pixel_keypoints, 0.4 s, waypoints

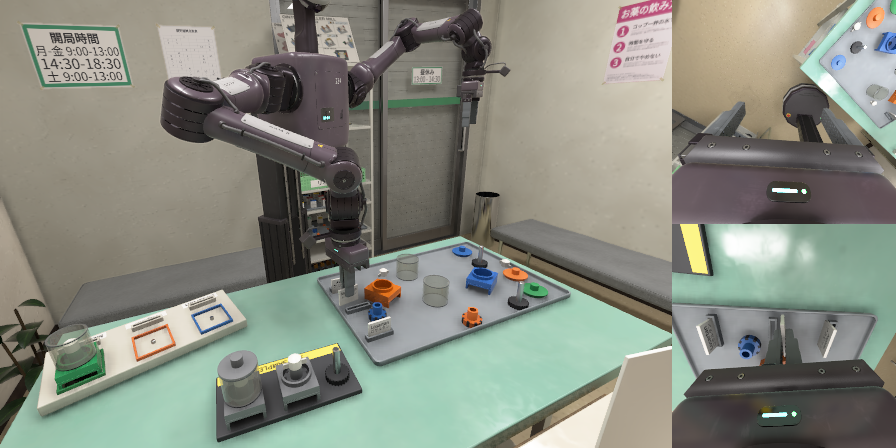R 27 151 739, 5 94 35, -50 -28 82, 4. L 437 -334 1054, 5 94 35, -53 32 -79, 110. Base. Camera 452, -5 -94 -35

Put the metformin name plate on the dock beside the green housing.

R479499456485578463481573456 L635287501627349500635344500 B500500500
